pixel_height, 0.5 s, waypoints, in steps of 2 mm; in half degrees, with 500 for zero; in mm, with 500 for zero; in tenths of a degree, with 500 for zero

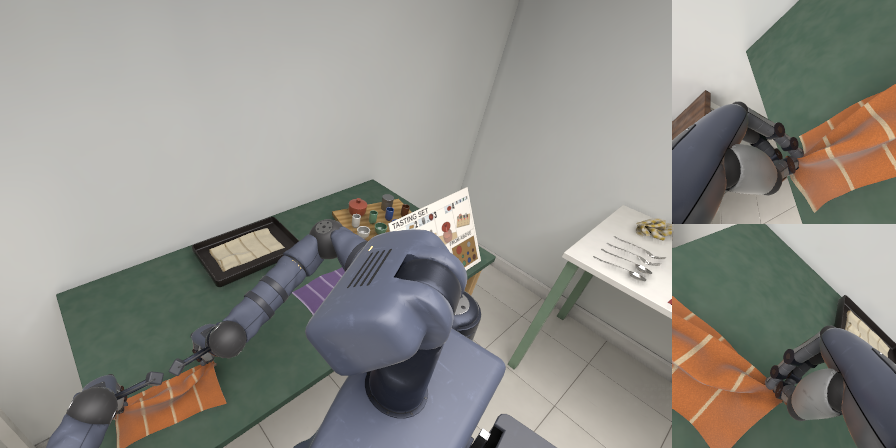R -261 849 551, -3 100 3, -66 -5 75, 0, tips 17 48 121, 26 48 124, 6 53 125, -10 43 56, -22 42 51. L -421 850 421, -2 100 3, 60 4 -80, 0, tips 20 -46 122, 29 -53 125, 5 -44 120, -10 -43 56, -22 -41 51. Base. Camera 1760, 4 59 80, 100 -7 0

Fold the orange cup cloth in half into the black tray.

R203345481500500500500t503526484i493489493m498481489r500500500l501500501 L109394481500500500500t500470482i490517491m500508495r500500501l500500501
